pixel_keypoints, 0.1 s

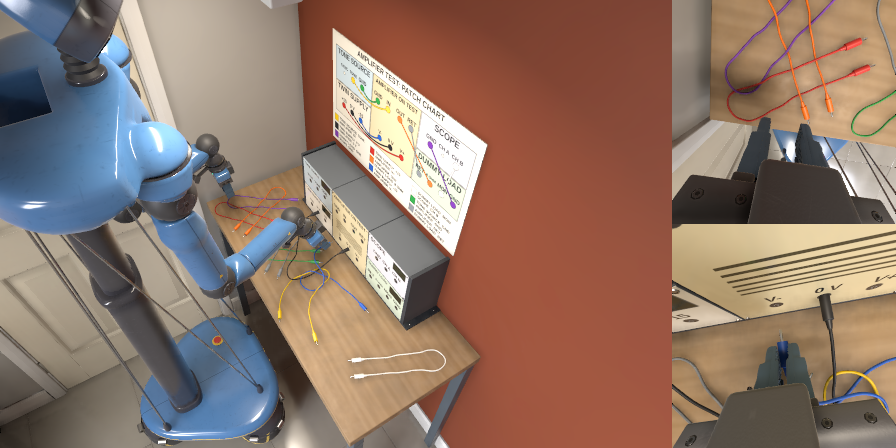R -40 69 1625, 43 39 82, 52 63 -57, 11. L -392 -120 1678, 12 61 78, 51 64 -58, 30. Base. Camera 1318, 0 -67 -74

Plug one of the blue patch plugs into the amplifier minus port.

R473509501488526499490531503 L382415500 B500500500
